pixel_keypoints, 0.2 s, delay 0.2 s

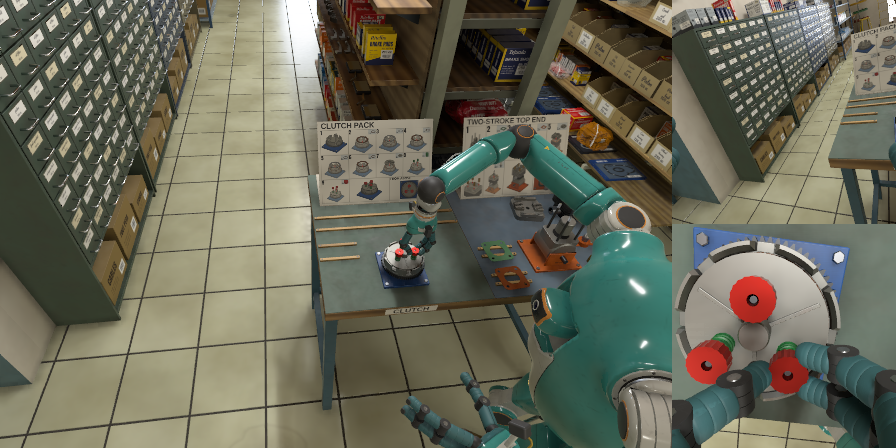R 236 78 1229, -5 71 70, 95 -18 24, 13, tips 0 -15 145, 12 15 146, -12 15 146. L 177 284 684, -56 -54 63, 78 -7 62, 126, tips 0 75 145, 12 -74 147, -12 -74 147. Base. Camera 1011, 4 -72 -70

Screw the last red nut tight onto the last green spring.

R585494501574535507581539496t500521490i500484494m500485494 L662847499 B500500500
